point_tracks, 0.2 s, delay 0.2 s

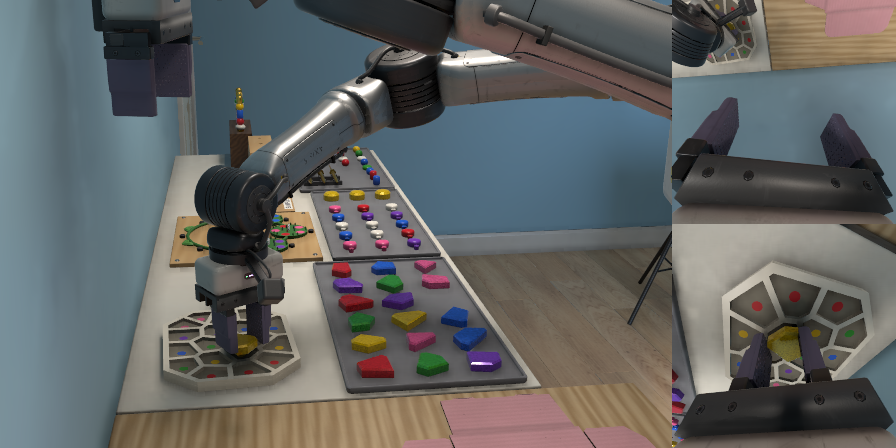R -115 136 1076, 1 95 31, -80 19 -57, 34. L -170 -123 821, 0 95 31, -14 30 -94, 94. Base. Camera 1345, 0 -95 -31
0: (237.2, 241.2, 1.039)
1: (259.9, 327.9, 1.092)
2: (222.3, 339.4, 1.061)
10: (144.4, -42.1, 0.784)
11: (131.5, 102.5, 0.767)
12: (172.3, 82.7, 0.874)
base: (0.000, 0.000, 0.000)

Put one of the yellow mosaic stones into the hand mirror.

0: (238.4, 248.5, 1.043)
1: (266.0, 333.0, 1.100)
2: (218.1, 347.9, 1.061)
10: (144.6, -42.1, 0.784)
11: (131.6, 102.5, 0.767)
12: (172.5, 82.7, 0.874)
